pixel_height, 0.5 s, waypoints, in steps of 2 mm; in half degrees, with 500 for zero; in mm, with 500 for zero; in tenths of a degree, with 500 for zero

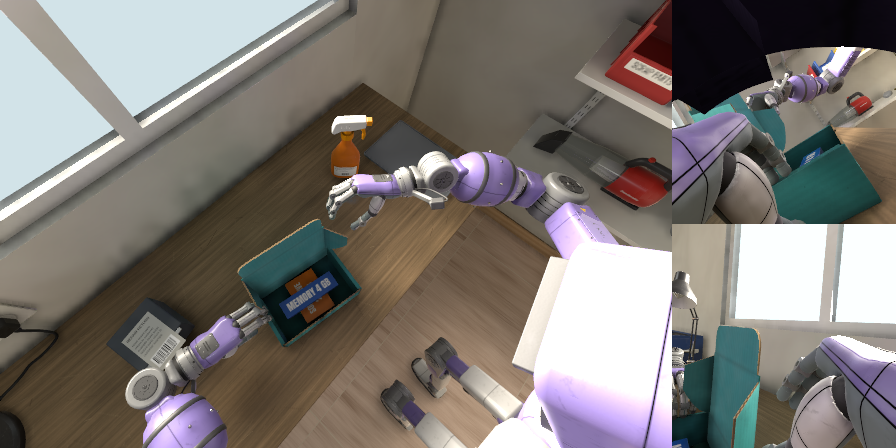R 28 609 279, -56 69 -46, -82 -51 24, 45, tips 15 17 124, 21 76 125, 4 77 126, -12 77 122. L -165 720 64, 52 75 41, -56 66 -50, 45, tips 15 -17 124, 21 -76 125, 4 -77 125, -13 -77 121. Base. Camera 1577, 1 92 40, 100 -1 0

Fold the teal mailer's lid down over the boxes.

R339217486475521501501t500501500i500499500m500501500r500500500 L259325424497500501485t500500500i499502500m499514497r501499500 B500500500
